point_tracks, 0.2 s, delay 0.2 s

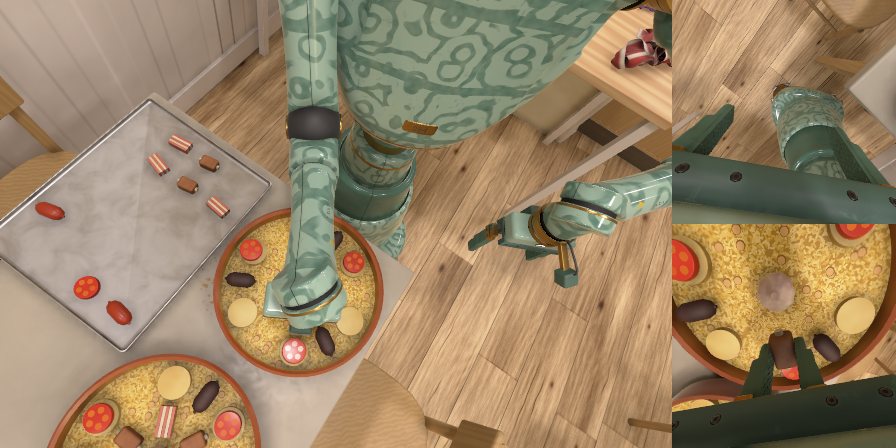R -65 150 635, -16 34 93, 98 12 13, 25. L 324 49 714, -16 34 93, -98 -17 -11, 110. Base. Camera 1518, 15 -35 -93
0: (303.0, 299.7, 0.524)
1: (284.6, 308.7, 0.632)
2: (310.3, 311.0, 0.638)
10: (544.0, 228.1, 0.603)
11: (470.2, 243.1, 0.707)
12: (532.6, 253.6, 0.721)
base: (0.000, 0.000, 0.000)

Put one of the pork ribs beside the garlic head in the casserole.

0: (303.8, 300.5, 0.524)
1: (286.6, 310.1, 0.632)
2: (310.5, 312.3, 0.637)
10: (544.0, 227.8, 0.603)
11: (470.2, 242.8, 0.707)
12: (532.6, 253.3, 0.721)
